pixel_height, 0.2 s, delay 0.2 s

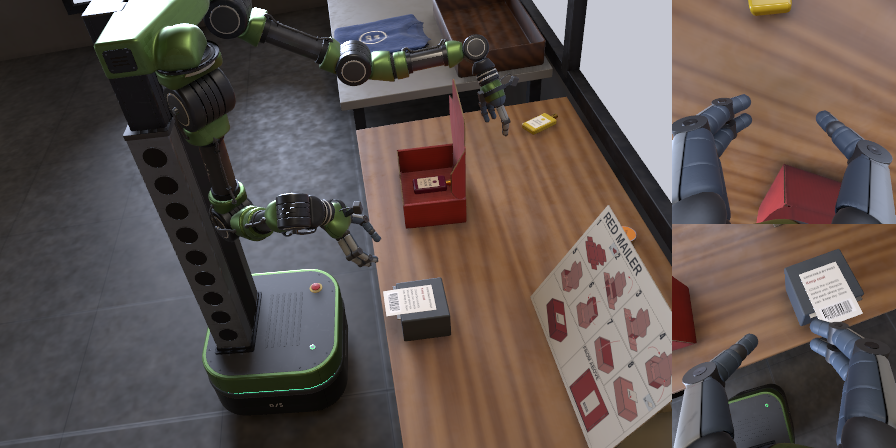R -75 1083 1098, 62 77 -14, -22 0 -97, 58, tips 0 -38 146, 12 36 146, -12 37 147. L 313 1145 1627, 15 99 5, 32 0 -95, 72, tips 0 45 145, 12 -44 146, -12 -44 147. Base. Camera 1235, -10 67 74, 99 15 0

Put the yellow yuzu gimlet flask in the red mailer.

R371247153500500500501t500499500i500500500m500501500 L496122092500500500499t500500500i500500500m500500500 B525495512
